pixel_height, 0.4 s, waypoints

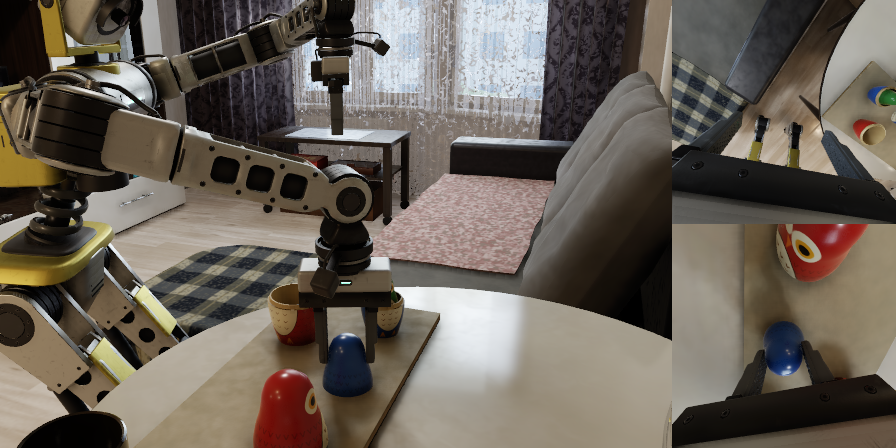R 3 401 692, 0 100 0, -100 0 4, 48. L -2 180 1138, 0 100 0, -1 0 -100, 110. Base. Camera 458, -1 31 95, 100 3 0

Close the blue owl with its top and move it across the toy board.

R346341070500499500490 L337122278 B500500500
